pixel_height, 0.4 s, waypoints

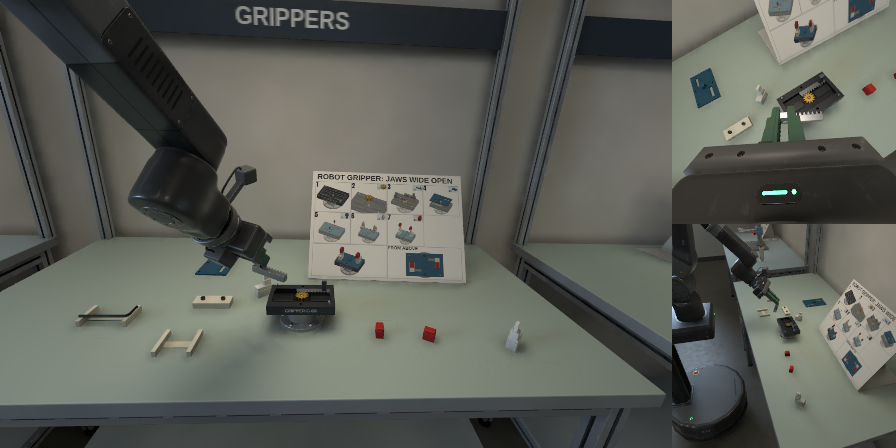R -132 238 505, 25 69 68, 91 8 -42, 9. Base. Camera 396, 1 32 95, 100 -4 0

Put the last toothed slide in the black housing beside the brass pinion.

R269259149500474493491 B500500500
